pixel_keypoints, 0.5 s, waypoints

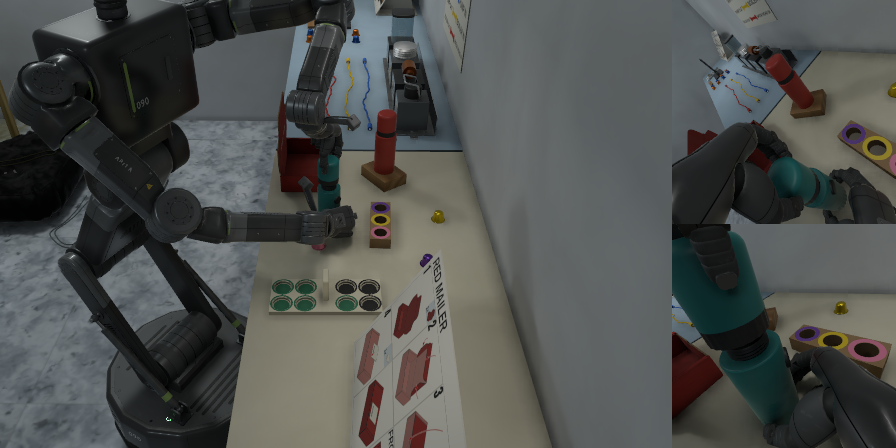R -15 -15 1576, -27 7 96, 94 -21 28, 51, tips 15 14 124, 23 80 125, 6 79 126, -10 43 56, -22 42 51. L -16 -148 1480, -1 79 61, -34 58 -74, 42, tips 15 -18 124, 24 -74 126, 6 -75 125, -11 -43 56, -22 -42 51. Base. Camera 1778, 0 -79 -61

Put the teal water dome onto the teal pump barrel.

R506484500483493502503487499t501534491i499483497m500484496r500500500l500500500 L493344503491418506496403499t501478495i499512497m500511497r500500500l501501500 B500500500
